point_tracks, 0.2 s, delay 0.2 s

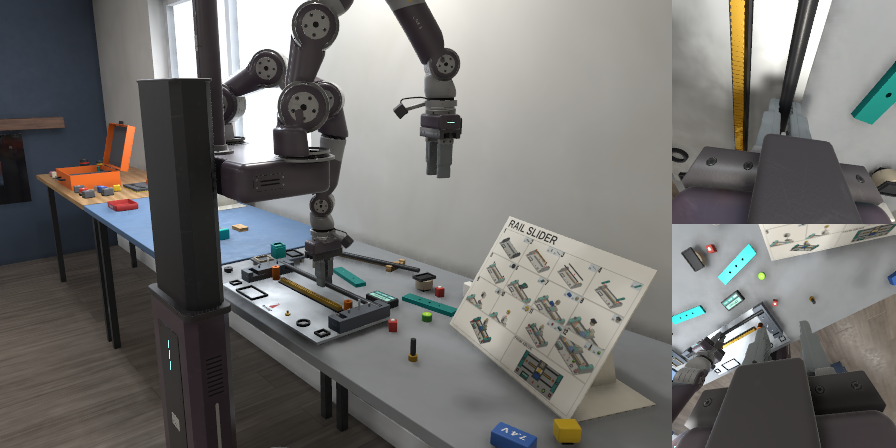R 224 -116 1174, 1 97 25, 29 23 -93, 39. L -33 160 1502, 2 97 25, 79 -17 59, 14. Base. Camera 567, -1 -97 -24
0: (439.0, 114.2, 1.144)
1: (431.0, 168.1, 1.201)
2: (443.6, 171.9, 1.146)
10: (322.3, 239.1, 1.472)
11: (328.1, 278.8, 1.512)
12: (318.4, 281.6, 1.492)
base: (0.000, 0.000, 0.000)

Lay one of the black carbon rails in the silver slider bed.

0: (439.2, 114.3, 1.144)
1: (431.2, 168.2, 1.201)
2: (443.8, 171.9, 1.146)
10: (322.1, 239.3, 1.472)
11: (330.4, 278.3, 1.517)
12: (315.5, 282.5, 1.486)
